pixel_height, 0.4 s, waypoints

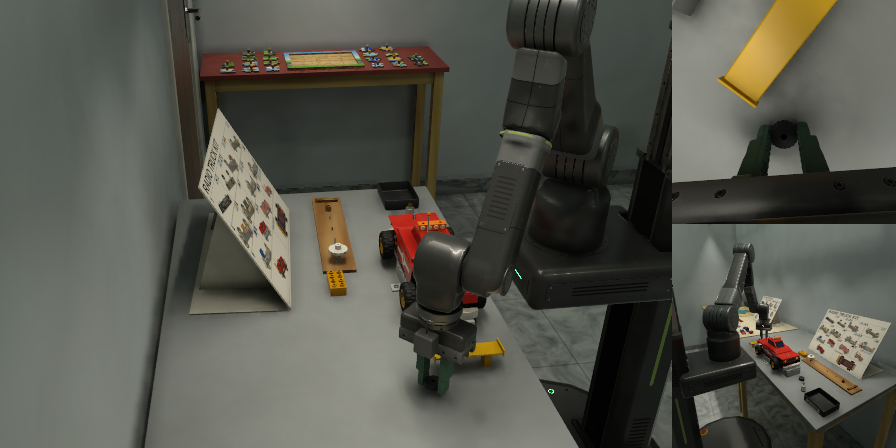R 157 751 882, 0 100 0, 79 0 -61, 26. Base. Camera 776, 0 47 88, 100 0 0

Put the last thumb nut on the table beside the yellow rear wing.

R432384015500500500516 B500499500
